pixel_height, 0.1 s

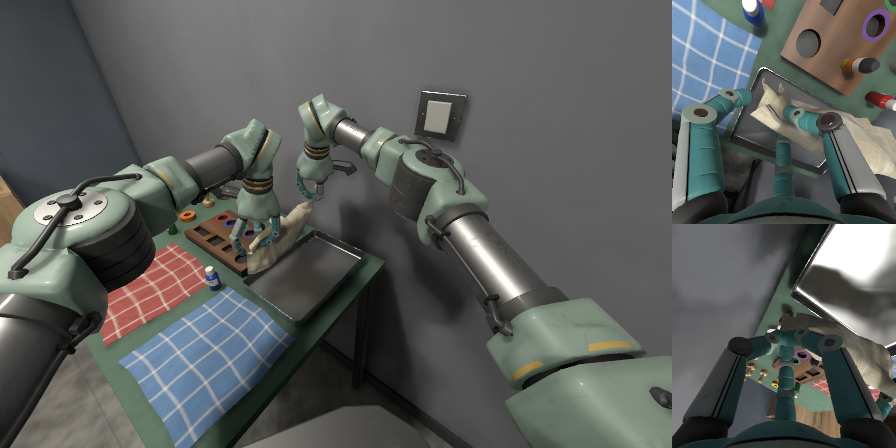R -64 354 653, -12 94 33, -62 19 -76, 0, tips 0 -6 146, 6 1 141, -6 8 147. L -184 391 492, -17 98 7, -37 -13 92, 28, tips 0 7 146, 41 -24 147, -9 -6 147. Base. Head -19 35. Camera 534, 0 57 82, 100 0 0

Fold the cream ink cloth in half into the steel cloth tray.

R312193179501500500527t500525482i479491484m530479472 L257238145500499501485t500497499i500500500m506504497 B500500500
